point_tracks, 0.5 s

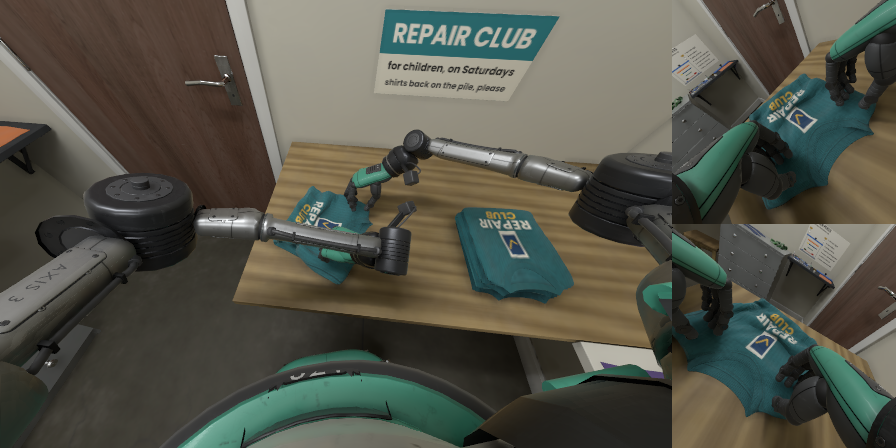R 71 -51 645, -8 69 72, -98 -17 5, 21, tips 14 29 124, 23 65 127, 4 65 126, -13 64 122, -29 67 110. L 20 70 558, 4 46 89, 82 49 -30, 19, tips 14 -30 125, 23 -63 127, 3 -63 127, -13 -63 122, -28 -67 110. Base. Head -9 49. Camera 534, 1 -59 -81
0: (367.0, 169.3, 0.559)
1: (366.5, 206.5, 0.644)
2: (352.6, 204.2, 0.646)
3: (0.014, 0.029, 0.124)
4: (0.023, 0.065, 0.127)
5: (0.004, 0.065, 0.126)
6: (-0.013, 0.064, 0.122)
7: (-0.029, 0.067, 0.110)
10: (342.4, 230.1, 0.451)
11: (349.6, 255.2, 0.552)
12: (336.7, 247.0, 0.563)
13: (0.014, -0.030, 0.125)
14: (0.023, -0.063, 0.127)
15: (0.003, -0.063, 0.127)
16: (-0.013, -0.063, 0.122)
17: (-0.028, -0.067, 0.110)
base: (0.000, 0.000, 0.000)
head: (-0.150, 0.861)

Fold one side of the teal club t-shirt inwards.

0: (366.0, 171.6, 0.560)
1: (368.3, 207.8, 0.648)
2: (349.1, 204.3, 0.652)
3: (0.015, 0.020, 0.124)
4: (0.022, 0.073, 0.126)
5: (0.004, 0.072, 0.125)
6: (-0.013, 0.073, 0.122)
7: (-0.028, 0.074, 0.109)
10: (338.5, 236.5, 0.448)
11: (348.1, 264.7, 0.543)
12: (329.8, 251.8, 0.561)
13: (0.015, -0.021, 0.125)
14: (0.021, -0.073, 0.125)
15: (0.004, -0.073, 0.125)
16: (-0.013, -0.073, 0.122)
17: (-0.027, -0.075, 0.109)
